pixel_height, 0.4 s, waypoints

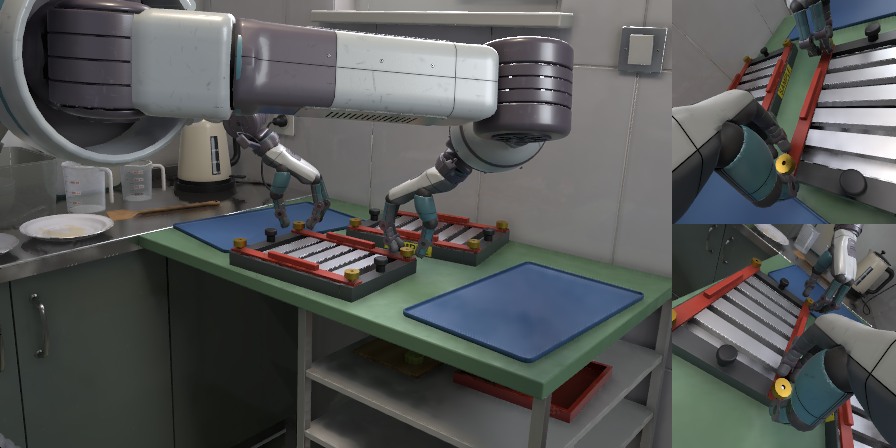R 153 419 1347, 0 100 1, -80 -1 60, 35, tips 21 30 153, 30 86 155, 6 86 154. L -74 420 1523, 0 100 0, -100 0 -5, 36, tips 21 -30 153, 30 -85 155, 5 -86 154. Base. Camera 477, 1 27 96, 100 -2 0

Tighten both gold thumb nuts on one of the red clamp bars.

R407245058500444499499t500499500m500500500 L298219057500443500499t500501500i500500500m500500500 B500500500
